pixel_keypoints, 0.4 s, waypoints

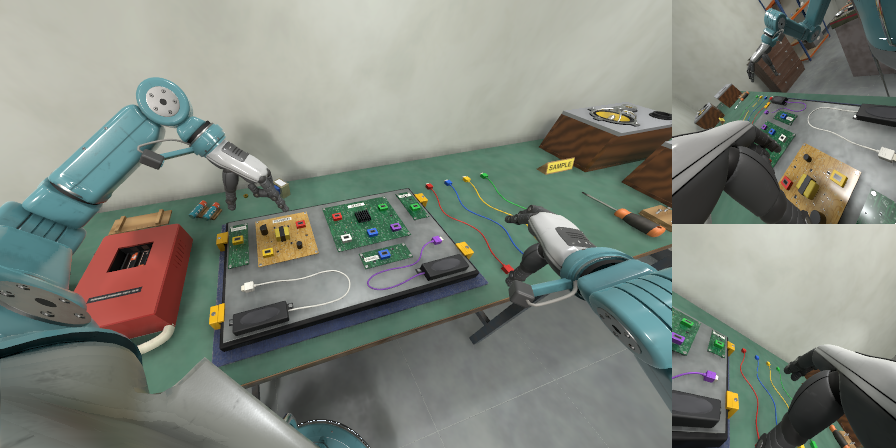R 322 45 413, 12 33 94, 26 -92 29, 96, tips 15 -12 123, 21 106 124, 4 106 125. L -166 -37 486, 1 72 70, -100 -4 6, 71, tips 15 11 123, 15 -105 124, 6 -43 74. Base. Head 29 46. Camera 479, 0 -69 -72

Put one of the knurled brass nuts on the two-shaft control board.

L403393538404469527437469536t500485500i500511502m500500500 B500500500
